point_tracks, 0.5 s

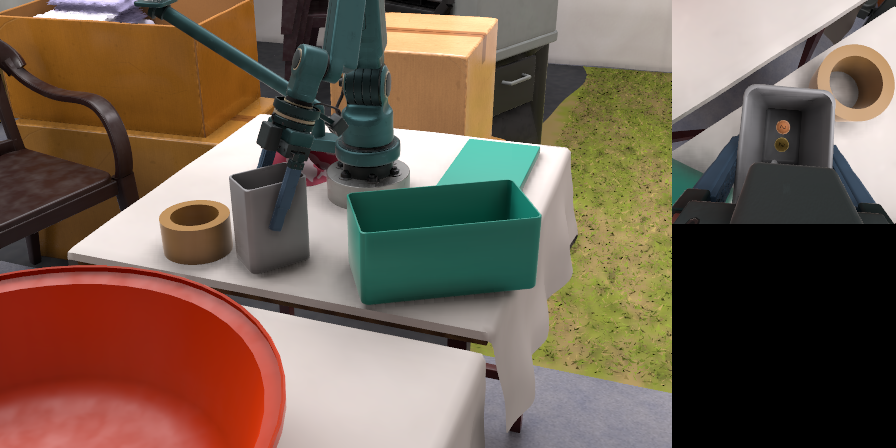R -106 -17 1256, -30 92 26, -48 -38 79, 70. Camera 632, -3 -89 -45
0: (287.2, 136.0, 1.224)
1: (277.1, 222.8, 1.220)
2: (252.5, 200.6, 1.291)

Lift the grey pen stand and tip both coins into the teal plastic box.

0: (283.7, 84.0, 1.188)
1: (271.8, 172.0, 1.189)
2: (249.5, 154.2, 1.251)
